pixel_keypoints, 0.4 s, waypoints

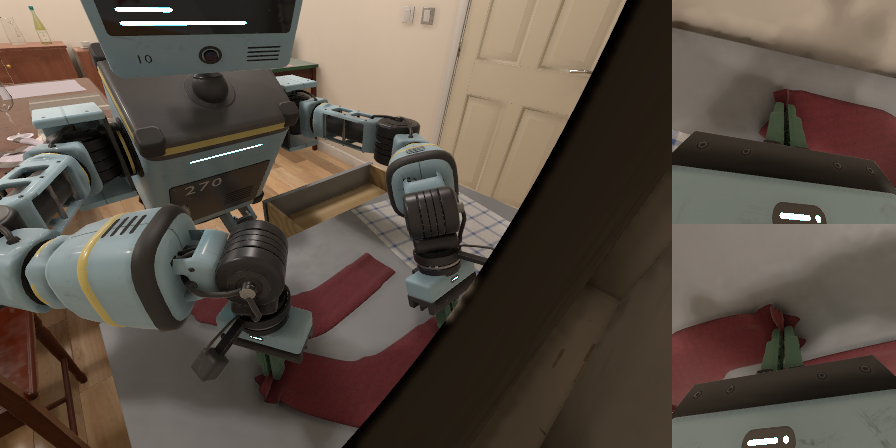R -92 211 454, -2 82 58, -96 -18 22, 4. L 187 179 504, 24 94 25, -79 34 -51, 4. Base. Camera 1253, 2 -81 -58

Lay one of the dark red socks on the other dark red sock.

R417589465437680469419673471 L598524470604630481611622477 B500500500
